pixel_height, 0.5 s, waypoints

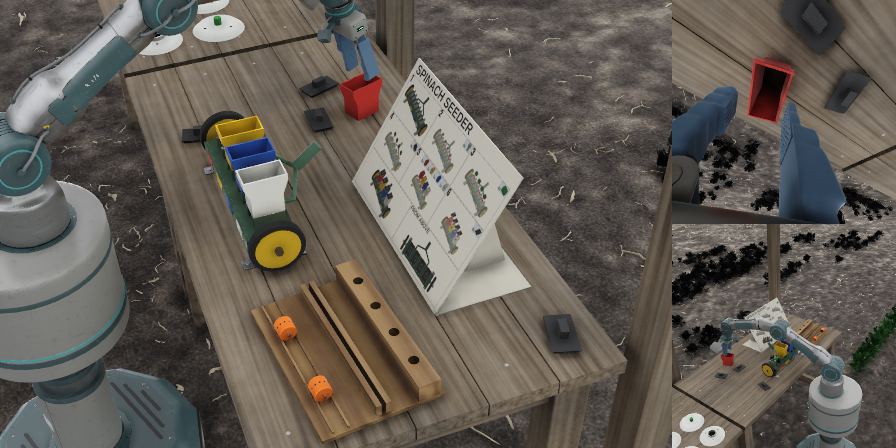R -12 1082 1840, 15 98 12, -63 0 78, 56. Base. Camera 1196, -3 64 76, 100 5 0

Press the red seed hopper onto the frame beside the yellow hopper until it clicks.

R353064111501500499500 B500500500
